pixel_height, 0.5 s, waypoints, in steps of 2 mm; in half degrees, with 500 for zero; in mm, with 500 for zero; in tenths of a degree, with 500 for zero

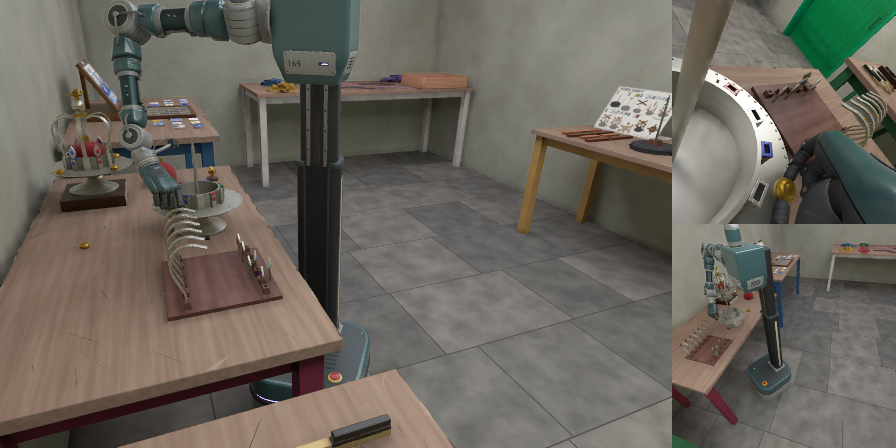R -448 488 1159, 0 100 -1, 78 -1 -62, 10, tips 17 30 106, 18 64 108, 6 45 62, -10 43 56, -22 41 51. Base. Camera 1308, 1 40 92, 100 -3 0

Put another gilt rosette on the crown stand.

R171215406500500500490t500505499i501493498m500500500r500500500l501500500 B500500500
